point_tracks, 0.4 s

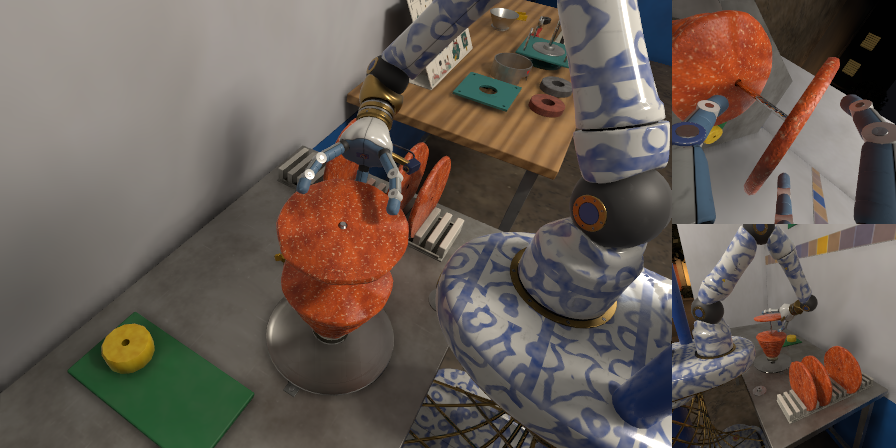R 20 -28 668, -28 90 -33, -6 -36 -93, 137, tips 0 -76 147, 67 38 147, -67 38 147. Base. Camera 767, 7 -70 -71
0: (367.6, 139.2, 0.708)
1: (349.6, 223.2, 0.742)
2: (345.7, 182.2, 0.595)
3: (0.000, -0.076, 0.147)
4: (0.067, 0.038, 0.147)
5: (-0.067, 0.038, 0.147)
base: (0.000, 0.000, 0.000)

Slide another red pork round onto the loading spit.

0: (367.7, 134.2, 0.692)
1: (351.8, 217.0, 0.746)
2: (343.3, 190.4, 0.594)
4: (0.066, 0.038, 0.147)
